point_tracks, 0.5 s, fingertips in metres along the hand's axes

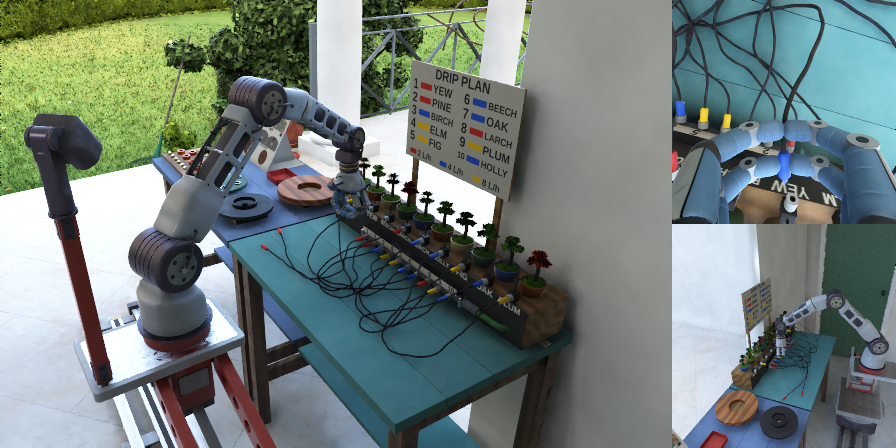R 46 -26 1739, 4 90 43, -75 -26 61, 0, tips 19 -6 131, 18 7 131, -18 11 131, -18 -11 130. Base. Camera 915, 0 -89 -46
0: (348.6, 178.4, 1.687)
1: (352.2, 215.3, 1.733)
2: (347.2, 213.7, 1.745)
3 thumb: (0.019, -0.006, 0.131)
4 index: (0.018, 0.007, 0.131)
5 middle: (-0.018, 0.011, 0.131)
6 ring: (-0.018, -0.011, 0.130)
base: (0.000, 0.000, 0.000)

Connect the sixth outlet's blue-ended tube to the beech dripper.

0: (365.2, 186.1, 1.669)
1: (366.4, 223.1, 1.717)
2: (362.7, 220.6, 1.732)
3 thumb: (0.019, 0.009, 0.118)
4 index: (0.018, -0.017, 0.113)
5 middle: (-0.018, -0.012, 0.114)
6 ring: (-0.018, 0.012, 0.114)
